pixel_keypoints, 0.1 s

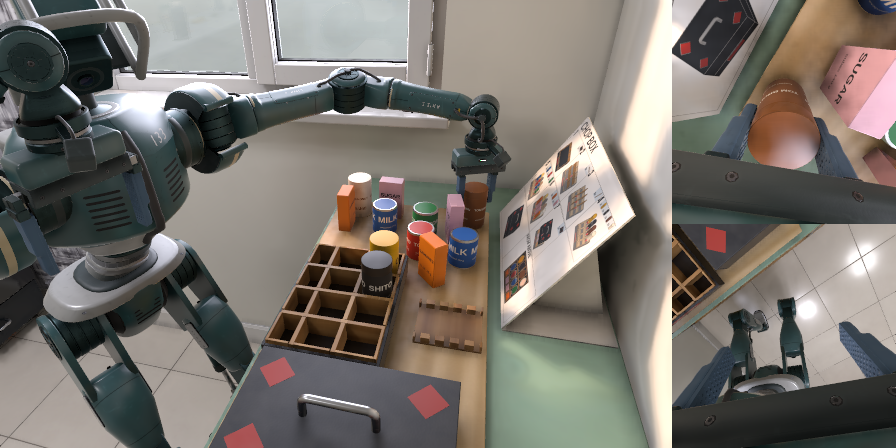R -283 16 559, 5 85 53, -60 45 -66, 110. L 327 -62 1107, 6 85 53, -100 9 -3, 56. Base. Camera 638, -5 -85 -53

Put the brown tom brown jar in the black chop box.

L642387498623458498650455498 B500500500
